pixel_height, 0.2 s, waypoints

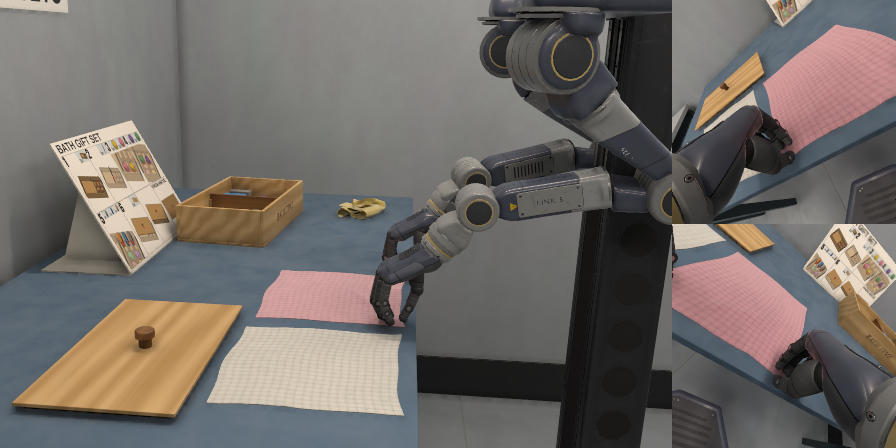R 146 459 1354, -6 100 -4, -99 -6 9, 8, tips 16 34 125, 21 56 125, 4 56 125, -13 53 122, -27 59 109. L 113 459 1135, -4 100 5, 99 4 -9, 8, tips 15 -34 124, 21 -57 125, 4 -58 126, -12 -55 122, -28 -58 109. Base. Camera 475, 0 26 97, 100 -2 0

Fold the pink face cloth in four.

R403273014500500499493t499506500i500495500m500494500r500494500l500496500 L397314014500500500493t500495500i500505500m500500499r500506500l500505500 B500501500
